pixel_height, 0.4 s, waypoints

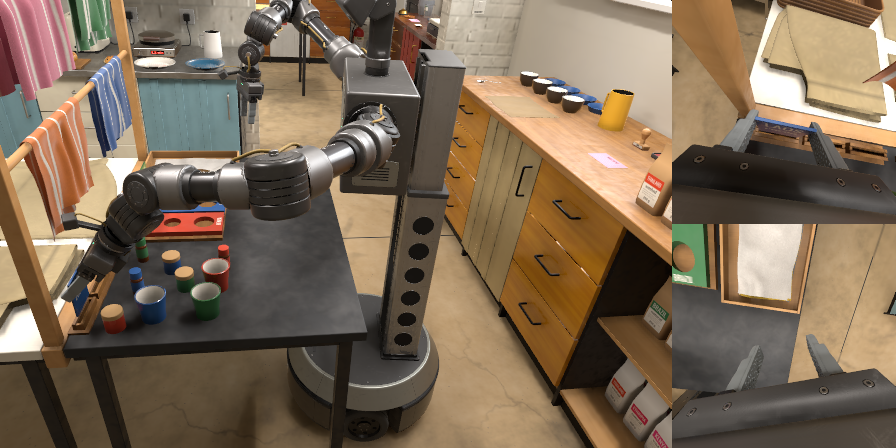R -265 554 1557, -10 99 -1, -49 -4 87, 61. L -480 627 753, -66 74 -8, -12 0 99, 70. Base. Camera 722, 3 52 85, 100 -5 0

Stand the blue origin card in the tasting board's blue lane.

R246115167 L080260125500500500497 B500500500
